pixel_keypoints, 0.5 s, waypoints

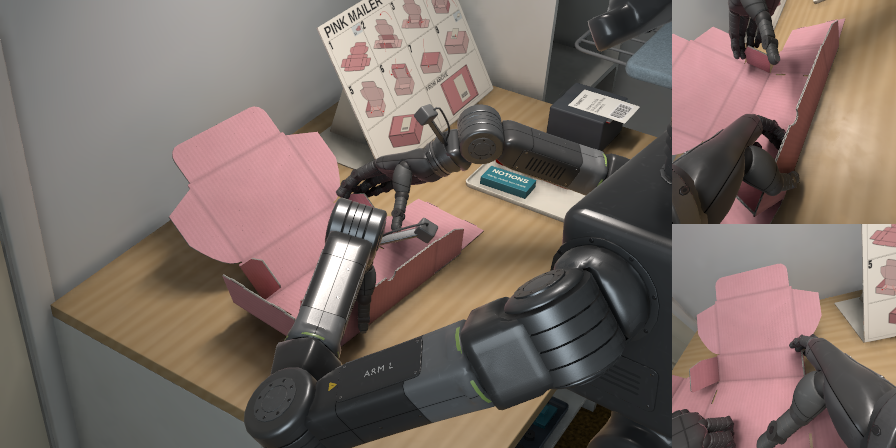R 49 -18 1638, -54 84 2, -55 -37 75, 96, tips 15 -28 114, 21 121 114, 6 123 115, -13 123 111, -28 118 91. L 35 135 1541, 6 90 43, 17 42 -89, 43, tips 15 -18 125, 24 -75 125, 6 -76 125, -10 -40 66, -21 -39 60. Base. Camera 1044, 0 -81 -59

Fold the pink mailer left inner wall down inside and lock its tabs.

R595418483575534484531490484t500508504i500495502m498496502r500498500l500500500 L518535505527658501518625505t500499499i502492501m501491503r500500500l500500500 B500500499
